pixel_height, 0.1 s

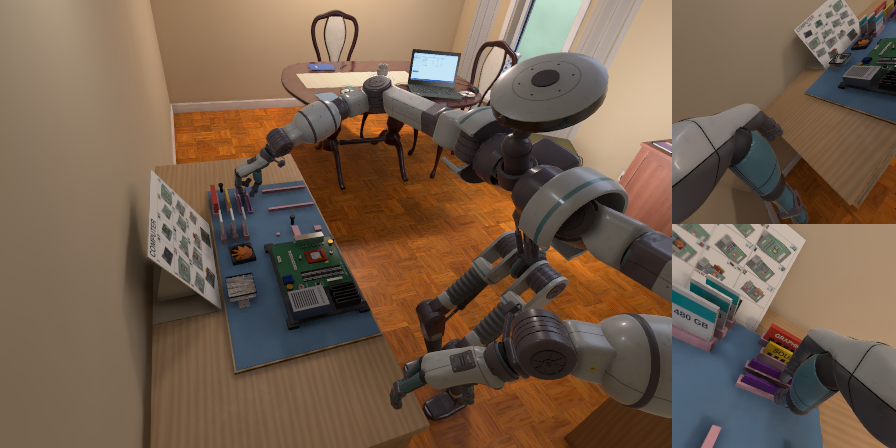R -283 885 1260, -8 100 -2, -97 -8 -21, 3, tips 21 41 153, 24 75 155, 9 54 92. L 254 713 364, 1 100 0, 100 -1 -1, 119, tips 22 14 152, 30 -130 154, 6 -130 154. Base. Camera 949, 5 63 78, 100 -9 0

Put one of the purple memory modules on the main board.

R247194054500500500501t500500500i500500500m500500500 L432395237500500500500 B500500500
